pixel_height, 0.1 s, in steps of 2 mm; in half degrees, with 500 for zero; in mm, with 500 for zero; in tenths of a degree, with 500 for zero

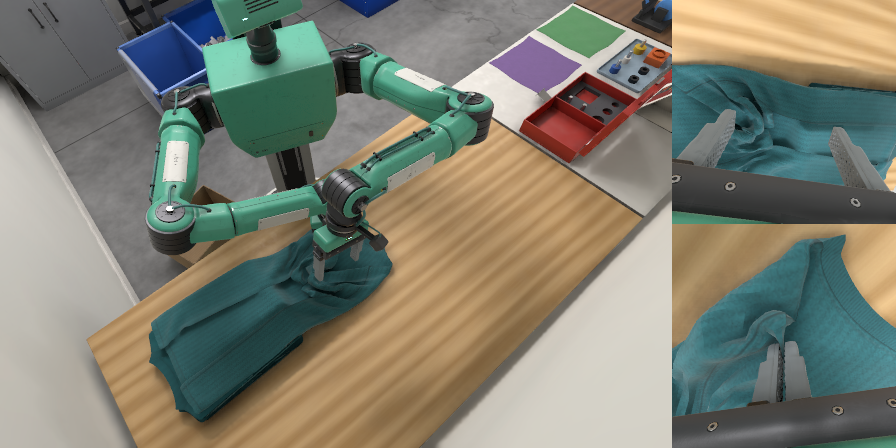R -77 1039 577, 0 100 0, 100 0 8, 4. L -51 805 377, -14 96 -25, -77 -26 -58, 90. Base. Camera 1900, -6 86 51, 100 7 0

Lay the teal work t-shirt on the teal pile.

R332235432500501500498 L336263547500500500500 B500500500
